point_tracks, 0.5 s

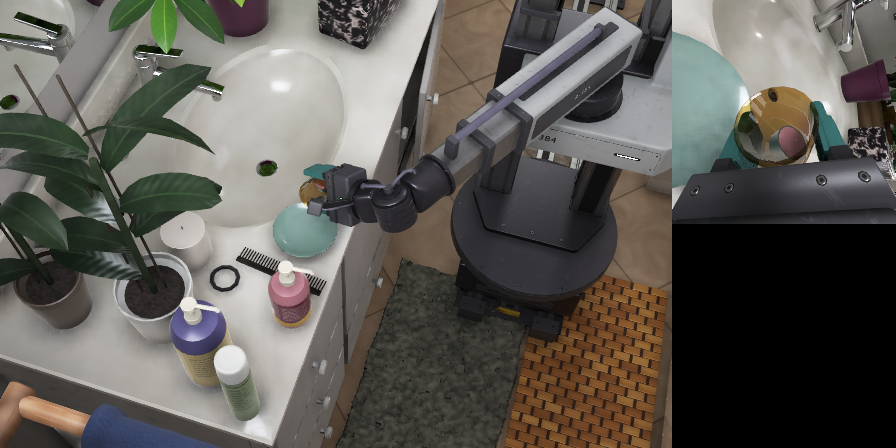R -35 -68 1467, -73 -23 64, -9 -90 -42, 53. Base. Camera 1257, -2 -54 -84
0: (365.3, 199.3, 1.389)
1: (317.9, 203.9, 1.482)
2: (313.9, 167.0, 1.451)
base: (0.000, 0.000, 0.000)

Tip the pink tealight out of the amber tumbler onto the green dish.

0: (359.9, 207.6, 1.371)
1: (319.6, 194.1, 1.470)
2: (308.9, 168.1, 1.422)
